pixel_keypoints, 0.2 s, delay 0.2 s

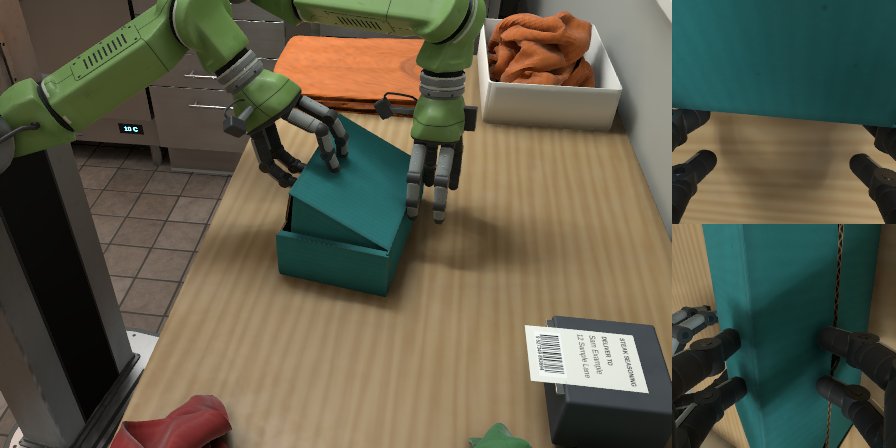R -26 -80 908, 61 72 33, -73 34 59, 48, tips 19 -34 147, 18 30 146, -18 30 146, -18 -34 147. L 141 -42 942, 0 89 46, 32 -44 84, 96, tips 18 56 146, 18 -56 147, -18 -56 147, -18 55 147. Base. Camera 613, 0 -78 -63

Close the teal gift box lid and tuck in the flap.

R423323507493407508473429493t500509498i500491498m500493499r500511498 L602336500604431502588482498t500501500i500500500m500500500r500500500 B500500500
